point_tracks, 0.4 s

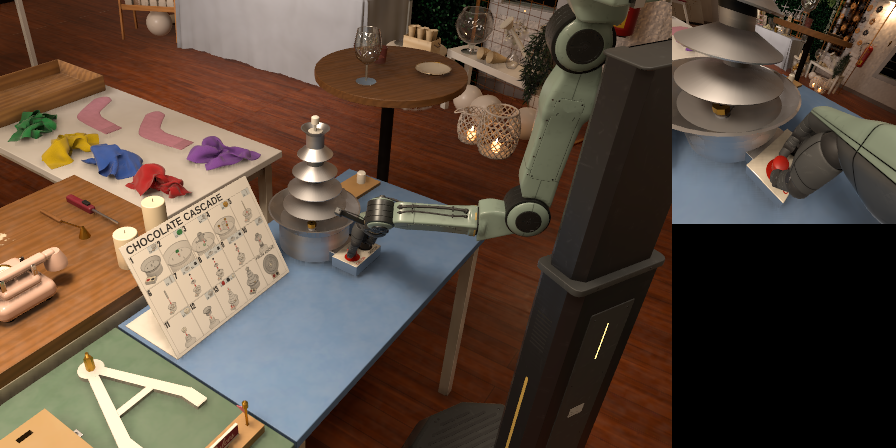R 49 69 1756, -34 73 60, 28 -53 80, 11, tips 20 35 148, 21 76 150, 8 54 75, -14 51 67. Base. Camera 1113, 3 -83 -56
0: (368.1, 216.4, 1.684)
1: (351.0, 250.5, 1.744)
2: (353.8, 244.3, 1.769)
3: (0.020, 0.035, 0.148)
4: (0.021, 0.076, 0.150)
5: (0.008, 0.054, 0.075)
6: (-0.014, 0.051, 0.067)
base: (0.000, 0.000, 0.000)

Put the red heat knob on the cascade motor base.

0: (368.1, 218.8, 1.689)
1: (351.5, 251.6, 1.753)
2: (353.3, 247.7, 1.769)
3: (0.020, 0.048, 0.145)
4: (0.023, 0.064, 0.147)
